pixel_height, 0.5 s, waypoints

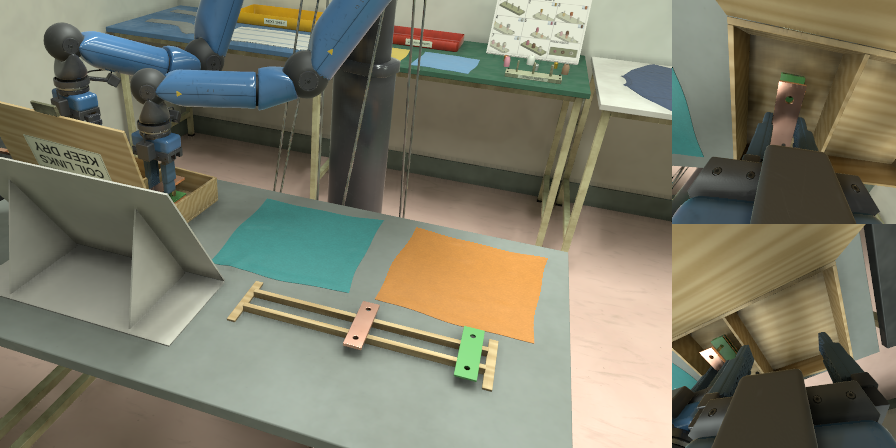R -532 527 1179, 0 100 0, -81 0 59, 94. L -359 600 1145, 0 100 0, -91 0 41, 32. Base. Camera 672, 3 51 86, 100 -5 0

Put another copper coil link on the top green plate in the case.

R083144145 L161191053500500500490 B500500500
